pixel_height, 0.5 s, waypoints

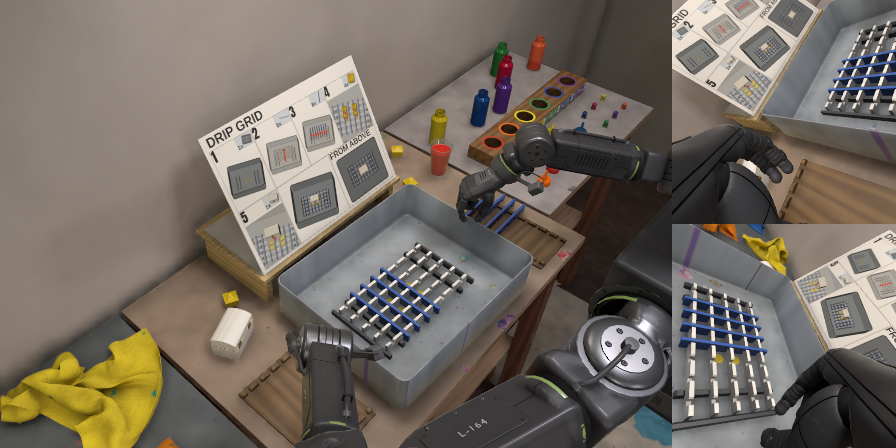R 285 920 960, -1 100 -2, -100 -1 -5, 6, tips 13 26 104, 13 53 105, 5 37 62, -8 34 55, -18 33 50. L -29 898 589, 0 100 0, 27 0 -96, 44, tips 12 -11 104, 20 -67 105, 5 -68 105, -8 -34 55, -18 -33 50. Base. Camera 1060, 0 70 71, 100 0 0

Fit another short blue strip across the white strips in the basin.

R499197134501548498501t500500500i500500500m500500500r500500500l500500499 L317362162500500500499t500500500i500500500m500500500r500500500l500500500 B500500500
